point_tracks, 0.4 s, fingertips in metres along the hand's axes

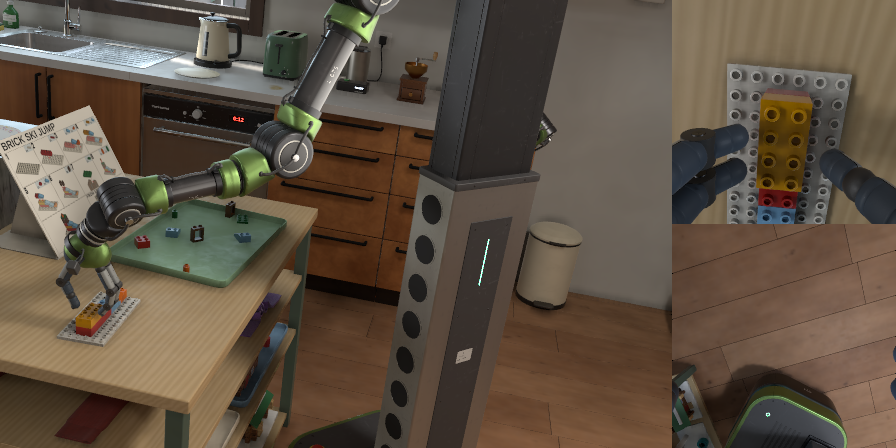R 522 -101 2304, -9 89 44, 92 24 -32, 126, tips 0 -75 146, 12 74 147, -12 74 147. L -489 158 1462, -8 93 37, -99 -13 10, 43, tips 0 31 145, 12 -30 147, -12 -30 147. Base. Camera 814, 12 -92 -38
0: (508.9, 154.9, 2.251)
1: (478.8, 185.4, 2.327)
2: (524.9, 196.2, 2.280)
3 thumb: (0.000, -0.075, 0.146)
4 index: (0.012, 0.074, 0.147)
5 middle: (-0.012, 0.074, 0.147)
10: (86.4, 247.5, 1.417)
11: (73.8, 300.4, 1.465)
12: (104.2, 304.9, 1.458)
13 thumb: (0.000, 0.031, 0.145)
14 index: (0.012, -0.030, 0.147)
15 middle: (-0.012, -0.030, 0.147)
base: (0.000, 0.000, 0.000)

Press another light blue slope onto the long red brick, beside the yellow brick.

0: (509.0, 155.0, 2.252)
1: (478.9, 185.5, 2.328)
2: (525.0, 196.3, 2.281)
10: (128.8, 218.0, 1.475)
11: (105.6, 264.4, 1.524)
12: (124.1, 278.5, 1.490)
14 index: (0.012, -0.031, 0.147)
15 middle: (-0.012, -0.031, 0.147)
